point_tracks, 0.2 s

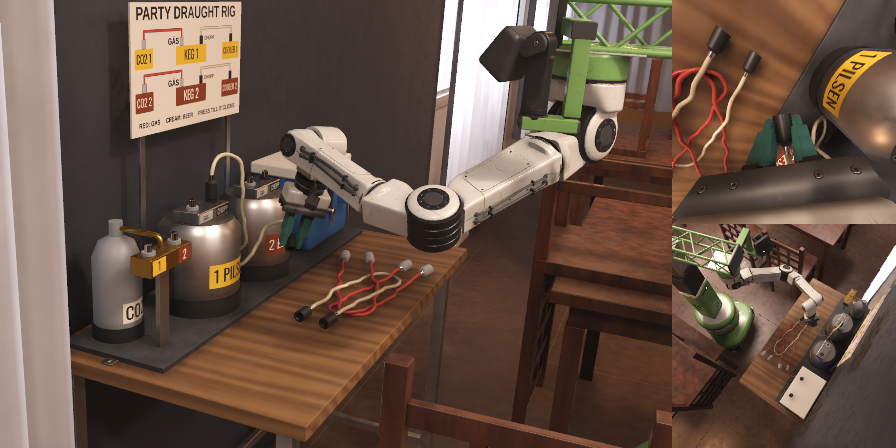R -96 34 1708, -32 87 38, -91 -18 -37, 24. Camera 696, 6 -95 -29
0: (307.2, 189.4, 1.662)
1: (299.5, 240.7, 1.716)
2: (280.3, 237.3, 1.700)

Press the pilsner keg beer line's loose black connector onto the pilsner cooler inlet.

0: (319.7, 177.0, 1.701)
1: (303.7, 222.8, 1.762)
2: (295.4, 221.4, 1.753)
